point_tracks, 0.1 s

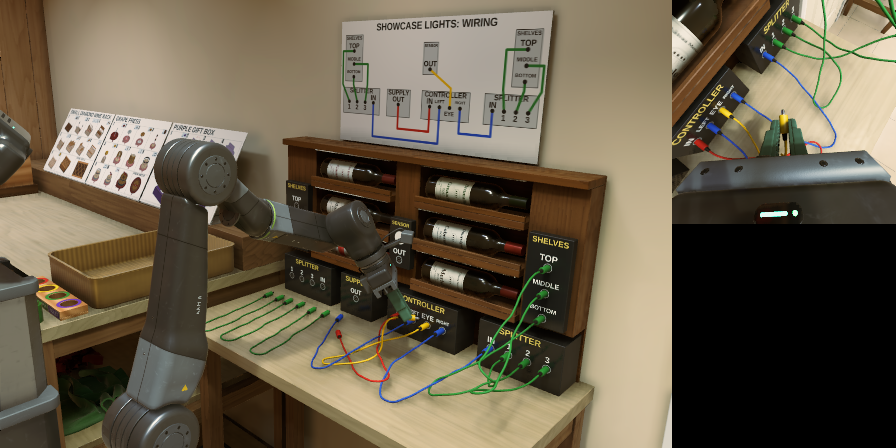R 145 186 1227, 51 84 17, -10 25 -96, 12. Base. Camera 1414, 1 -97 -26
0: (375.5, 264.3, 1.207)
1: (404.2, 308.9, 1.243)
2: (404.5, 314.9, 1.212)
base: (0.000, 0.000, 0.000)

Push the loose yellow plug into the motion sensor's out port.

0: (361.8, 250.8, 1.209)
1: (388.7, 293.8, 1.255)
2: (391.0, 297.5, 1.235)
